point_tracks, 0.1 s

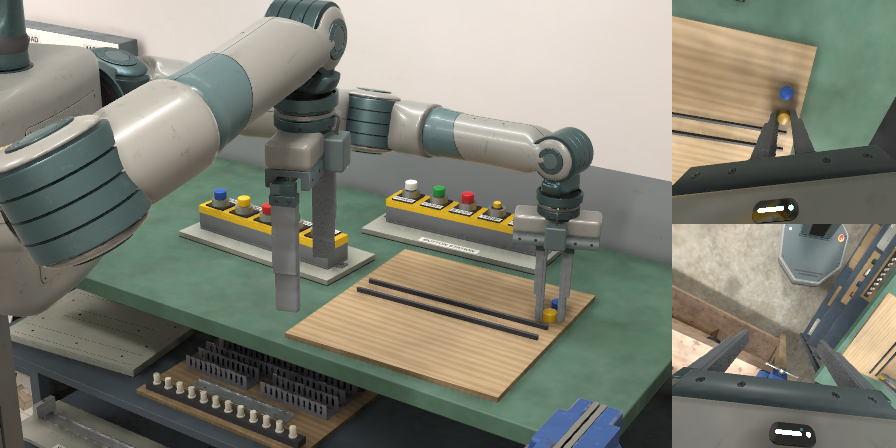R -32 52 1210, 0 92 38, 25 -37 89, 128. L 335 136 1751, 0 92 38, 97 9 -22, 22. Base. Camera 820, 0 -92 -38
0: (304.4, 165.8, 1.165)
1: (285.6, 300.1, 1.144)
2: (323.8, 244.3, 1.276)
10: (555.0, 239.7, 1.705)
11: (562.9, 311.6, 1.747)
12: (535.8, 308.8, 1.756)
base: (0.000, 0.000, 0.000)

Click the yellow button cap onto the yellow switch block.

0: (304.2, 165.8, 1.165)
1: (285.5, 300.1, 1.144)
2: (323.7, 244.2, 1.276)
10: (556.4, 215.2, 1.694)
11: (557.1, 287.4, 1.738)
12: (544.0, 286.1, 1.742)
